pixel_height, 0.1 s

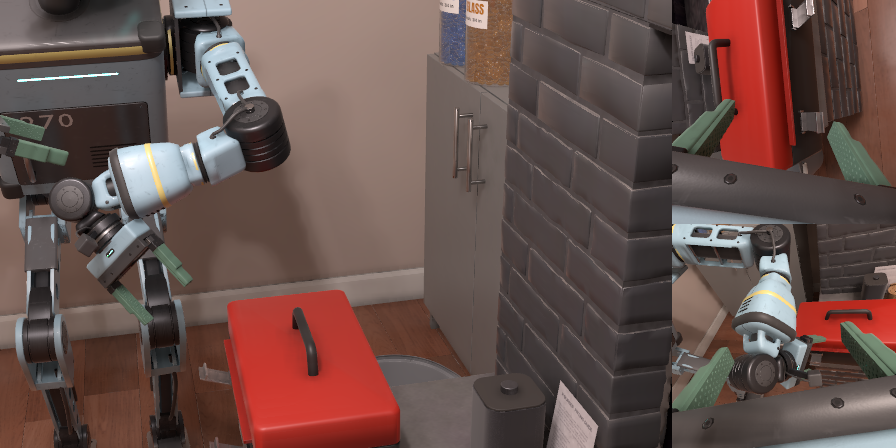R -426 427 1348, 77 42 47, 51 4 -86, 110. L -287 698 1388, 66 69 -28, -68 72 17, 96. Camera 949, -1 38 92, 100 2 0

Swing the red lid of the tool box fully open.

R045144521 L175312231493492487500
